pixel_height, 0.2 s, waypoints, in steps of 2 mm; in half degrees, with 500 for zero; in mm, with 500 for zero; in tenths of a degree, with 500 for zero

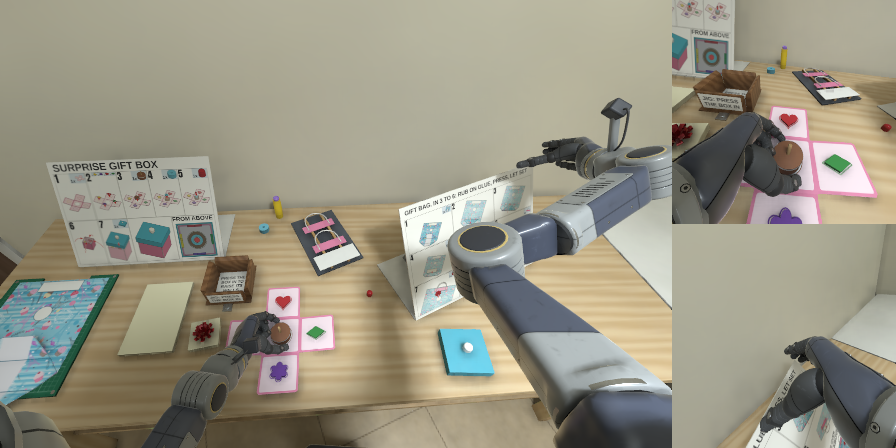R 459 378 576, -50 57 65, 79 0 61, 96, tips 15 -12 123, 21 106 124, 4 106 125, -13 107 122, -28 104 102. L -138 695 295, 60 75 28, 41 1 -91, 37, tips 15 -11 124, 15 -82 125, 6 -43 74, -10 -42 64, -22 -39 58. Base. Camera 1471, 0 73 69, 100 0 0

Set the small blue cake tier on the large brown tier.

R535154547t500500500i500500500 L278332388500500500500t500500500i500500500m500500500r500500500l500500500 B500500500
